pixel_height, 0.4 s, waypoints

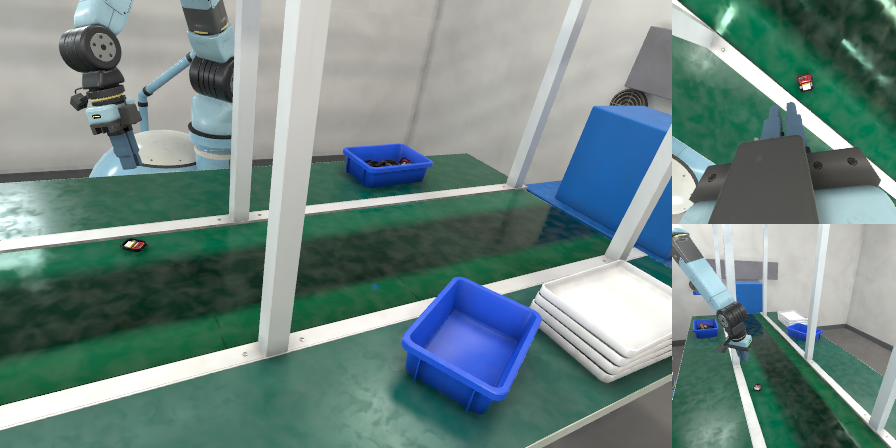R -372 419 905, 29 95 -7, -22 -1 -98, 9. Camera 591, 7 49 87, 99 -14 0

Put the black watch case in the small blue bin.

R132233030507491534541
